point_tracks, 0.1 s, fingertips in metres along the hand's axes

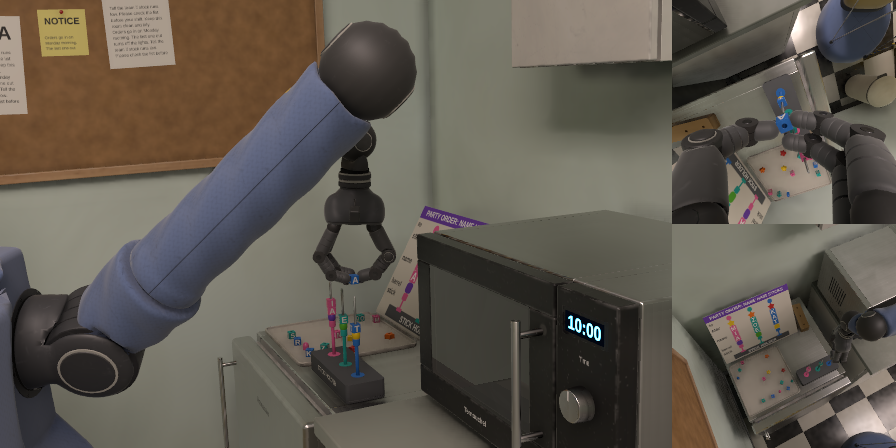R 33 106 1481, 0 98 20, -100 -2 8, 6, tips 0 -17 159, 15 15 160, -15 8 159. Base. Camera 597, -5 -98 -18
0: (353.3, 216.8, 1.457)
1: (359.8, 279.9, 1.480)
2: (345.7, 279.5, 1.482)
3 thumb: (0.000, -0.017, 0.159)
4 index: (0.015, 0.015, 0.160)
5 middle: (-0.015, 0.008, 0.159)
base: (0.000, 0.000, 0.000)

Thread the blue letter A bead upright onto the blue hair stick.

0: (353.4, 218.3, 1.458)
1: (359.0, 281.4, 1.481)
2: (346.5, 281.0, 1.483)
3 thumb: (0.000, -0.015, 0.157)
4 index: (0.015, 0.013, 0.159)
